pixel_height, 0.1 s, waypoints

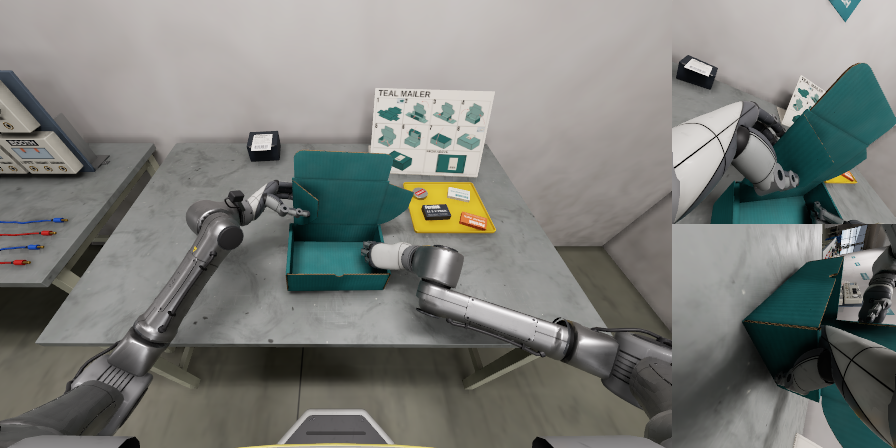R 133 639 443, 10 69 72, -100 7 6, 4, tips 19 52 133, 24 72 133, 7 72 134, -11 72 131. L -79 487 495, 93 38 4, 4 0 -100, 42, tips 13 -17 134, 25 -78 134, 4 -72 135, -12 -70 131. Base. Head 0 49. Camera 670, 0 76 66, 100 0 0

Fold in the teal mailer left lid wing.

R381253021502500499496t503529484i499490498m500495498r500498499 L305201183500500500513t499510499i500495501m502492500r500494501 B500500500 E500500
